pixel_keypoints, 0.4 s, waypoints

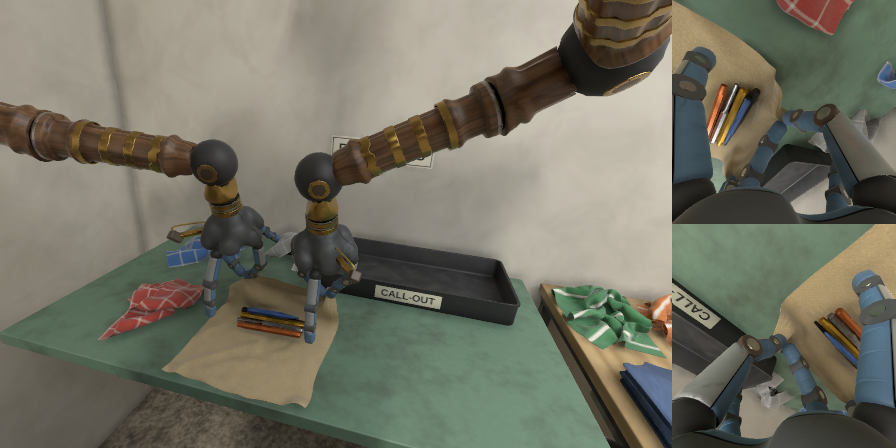R -21 144 727, 2 78 62, -97 -14 22, 0, tips 0 -9 180, 116 0 177, 0 10 180, -115 0 177. L -210 112 770, 2 78 63, -91 -25 34, 0, tips 0 11 176, 115 0 177, 0 -8 174, -129 0 171. Base. Camera 485, 6 -93 -36

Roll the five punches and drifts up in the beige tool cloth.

R486538492493599492484597492t500512493i501500500m500482490r500500500 L396512490404570491411573491t500496498i501500500m500506497r499500499 B500499500
